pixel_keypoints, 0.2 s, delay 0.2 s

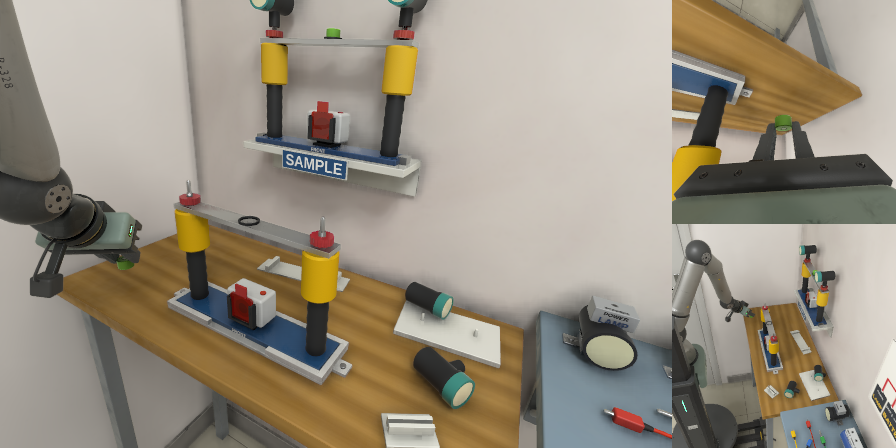R -357 53 574, -10 41 91, -99 1 -11, 22. Base. Camera 394, 7 -92 -38

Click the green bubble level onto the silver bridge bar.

R230416357295483382283483391 B500500500
